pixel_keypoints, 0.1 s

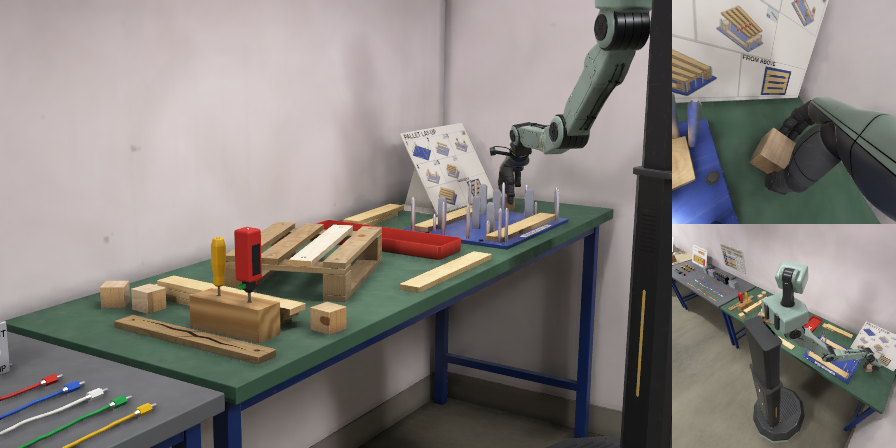R 591 -94 3307, 1 98 21, -2 -21 98, 70, tips 19 11 149, 30 100 150, 9 100 150, -13 49 80. Base. Camera 1496, 0 -98 -21

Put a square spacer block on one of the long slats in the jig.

R670408500672464499667456502t500500500i500500500m500500500r500500500
